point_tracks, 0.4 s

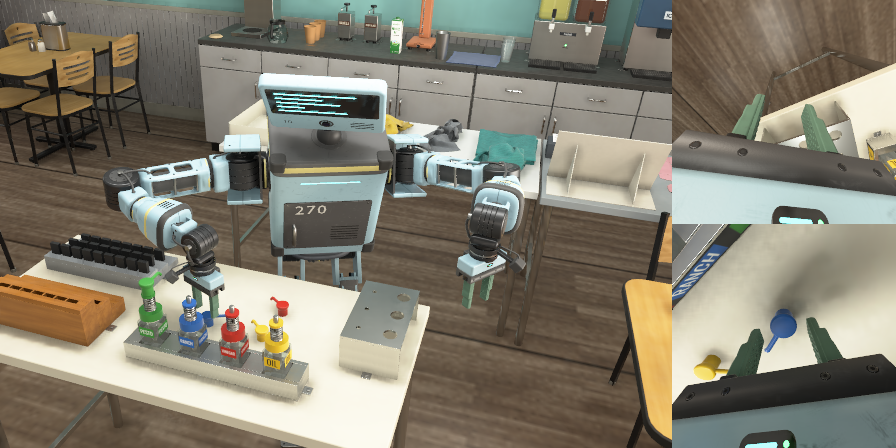R -346 225 1615, -2 88 48, -76 -33 56, 56. L 328 174 1418, -2 87 49, -83 26 -50, 48. Base. Camera 1049, 3 -87 -49
0: (201.8, 269.4, 1.557)
1: (214.7, 312.9, 1.594)
2: (196.5, 301.4, 1.636)
10: (482.0, 254.0, 1.360)
11: (464.3, 302.0, 1.401)
12: (484.8, 292.7, 1.435)
base: (0.000, 0.000, 0.000)

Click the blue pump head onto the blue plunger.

0: (202.7, 276.3, 1.567)
1: (215.4, 319.4, 1.603)
2: (197.5, 307.7, 1.646)
10: (482.0, 254.1, 1.360)
11: (464.3, 302.1, 1.401)
12: (484.8, 292.8, 1.435)
